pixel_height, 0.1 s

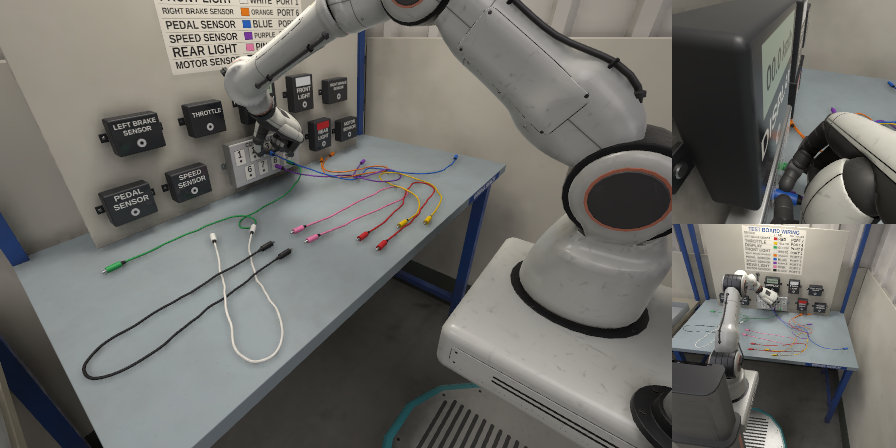R -204 322 942, -38 87 31, 73 8 67, 0, tips 24 53 155, 26 79 158, 9 64 89, -14 61 80, -31 59 72. Base. Camera 422, -1 52 86, 100 2 0

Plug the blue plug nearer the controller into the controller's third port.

R268153101500502500500t501507496i502490494m500500501r500500500l501500500
